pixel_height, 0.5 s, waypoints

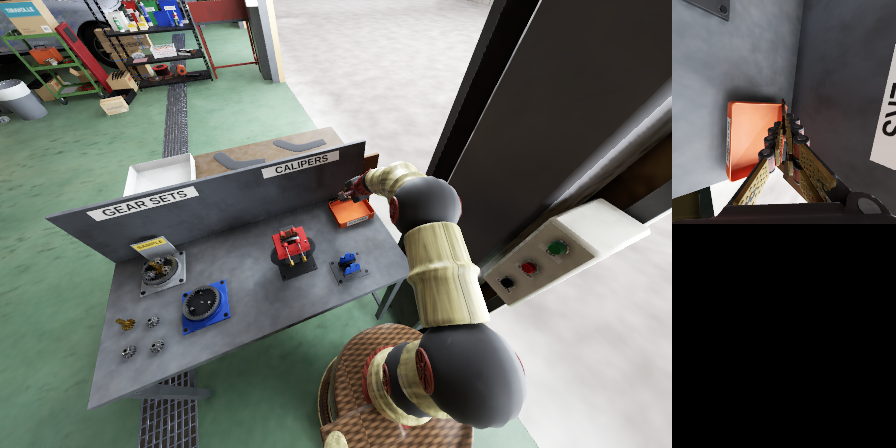R 30 744 735, -36 79 50, -44 -62 66, 4. Camera 927, 0 79 62, 100 0 0

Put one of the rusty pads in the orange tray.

R346199134512497506496
